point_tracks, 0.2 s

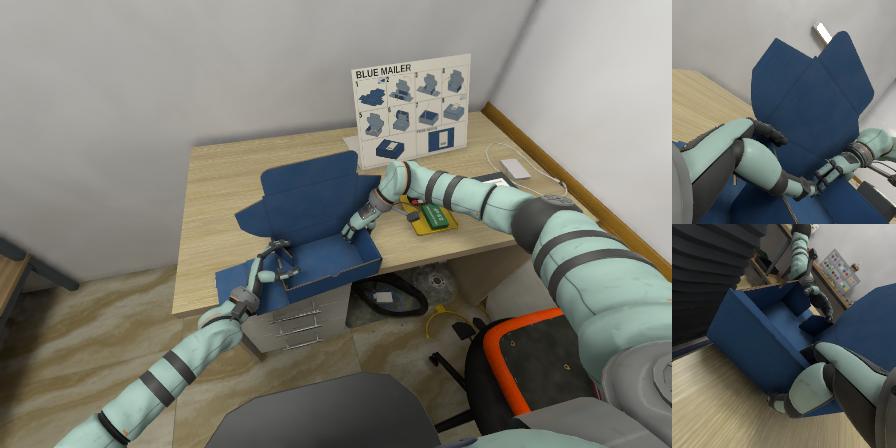R 62 38 726, -2 60 80, -94 27 -23, 22, tips 13 26 103, 18 59 105, 3 61 104. L -104 81 624, 92 -27 28, 37 80 -47, 62, tips 19 -5 106, 18 -77 106, 9 -82 105. Base. Head -12 47. Camera 621, 2 -60 -80
0: (362.5, 208.1, 0.631)
1: (365.1, 234.8, 0.731)
2: (351.0, 239.2, 0.722)
3: (0.013, 0.026, 0.103)
4: (0.018, 0.059, 0.105)
5: (0.003, 0.061, 0.104)
10: (236.8, 274.5, 0.590)
11: (295.3, 273.6, 0.605)
12: (284.8, 243.1, 0.643)
13: (0.019, -0.005, 0.106)
14: (0.018, -0.077, 0.106)
15: (0.009, -0.082, 0.105)
base: (0.000, 0.000, 0.000)
head: (-0.209, 0.819)

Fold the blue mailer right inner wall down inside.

0: (363.1, 208.2, 0.633)
1: (363.5, 235.6, 0.732)
2: (353.7, 238.6, 0.725)
3: (0.014, 0.034, 0.101)
4: (0.018, 0.052, 0.104)
5: (0.003, 0.057, 0.104)
10: (237.8, 276.6, 0.597)
11: (295.8, 276.1, 0.610)
12: (285.0, 244.6, 0.651)
13: (0.013, 0.000, 0.105)
14: (0.018, -0.078, 0.106)
15: (0.003, -0.079, 0.105)
